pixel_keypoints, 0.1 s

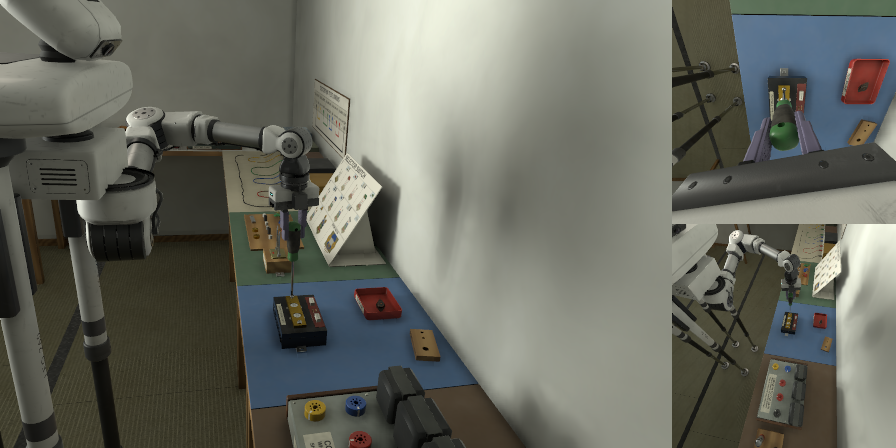R -104 23 1220, -5 93 36, 89 -12 44, 31. Base. Camera 709, 7 -93 -37

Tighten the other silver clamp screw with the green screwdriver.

R459445503450517503464513502
